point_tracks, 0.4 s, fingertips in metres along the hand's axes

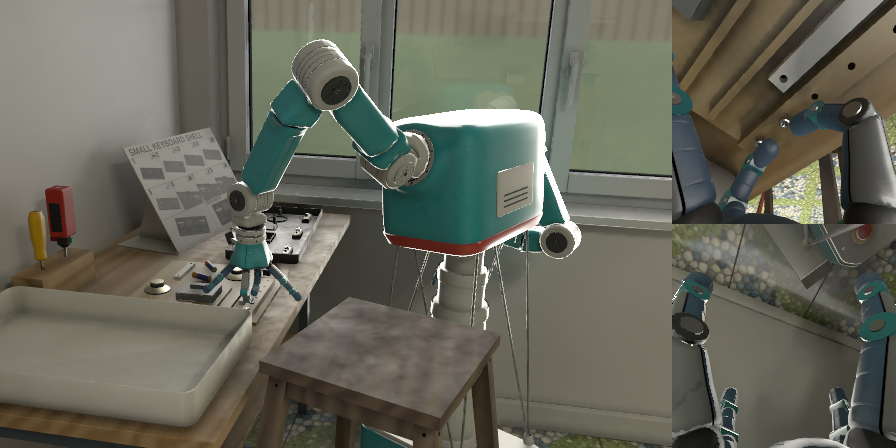R 365 193 1964, -2 97 25, -84 -16 51, 126, tips 0 -73 123, 72 0 123, 0 72 123, -72 0 123. L -171 152 1316, -2 96 29, 16 -28 95, 17, tips 0 15 111, 96 0 109, 0 -15 111, -96 0 109. Base. Camera 1291, 3 -96 -29
0: (457.6, 248.8, 1.934)
1: (477.7, 291.5, 1.927)
2: (432.7, 281.5, 2.002)
3 thumb: (0.000, -0.073, 0.123)
4 index: (0.072, 0.000, 0.123)
5 middle: (0.000, 0.072, 0.123)
6 ring: (-0.072, 0.000, 0.123)
10: (250.1, 241.9, 1.281)
11: (253.6, 294.1, 1.333)
12: (248.6, 301.2, 1.299)
13 thumb: (0.000, 0.015, 0.111)
14 index: (0.096, 0.000, 0.109)
15 middle: (0.000, -0.015, 0.111)
16 ring: (-0.096, 0.000, 0.109)
base: (0.000, 0.000, 0.000)

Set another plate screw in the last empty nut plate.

0: (457.6, 248.8, 1.934)
1: (477.7, 291.4, 1.927)
2: (432.7, 281.6, 2.002)
10: (250.7, 248.5, 1.286)
11: (254.1, 300.2, 1.338)
12: (249.1, 307.5, 1.303)
13 thumb: (0.000, 0.016, 0.111)
16 ring: (-0.096, 0.000, 0.108)
